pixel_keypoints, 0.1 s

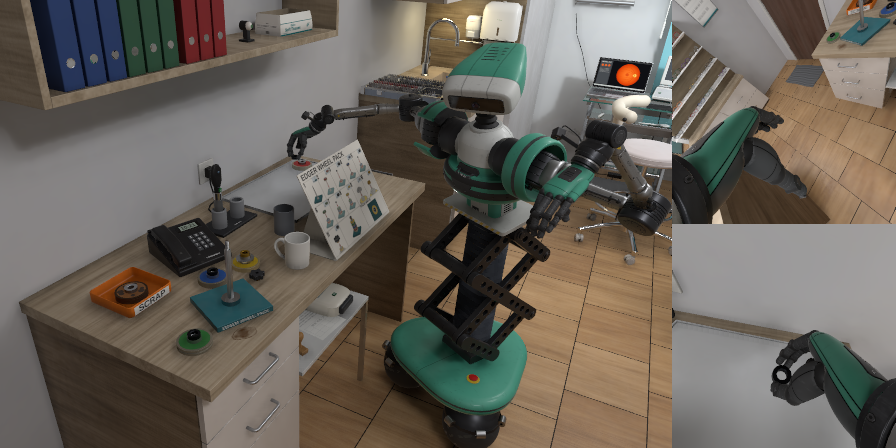R -170 -285 2256, -27 94 19, -72 -33 62, 28, tips 15 24 125, 24 66 126, 6 68 126, -10 40 65, -21 39 59. L 472 -2 1212, -3 89 46, 85 -22 48, 96, tips 15 12 123, 21 -106 124, 4 -106 125, -13 -107 122, -28 -104 102. Base. Camera 914, 3 -89 -46

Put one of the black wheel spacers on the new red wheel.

R470353521463396524458392521t500502500i500499500m500498499r500500499l501500499 L722422501
